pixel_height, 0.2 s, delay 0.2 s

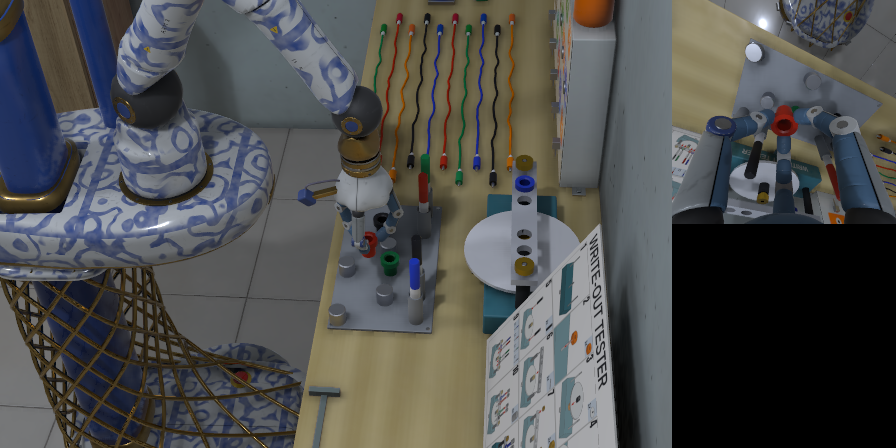R -38 1182 1230, 0 100 0, 23 0 97, 26, tips 0 -20 146, 18 10 146, -19 11 146. Base. Camera 1302, -5 68 73, 100 7 0

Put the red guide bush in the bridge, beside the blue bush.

R417201170501496501486t500512495i484492492m514490492 B500500500
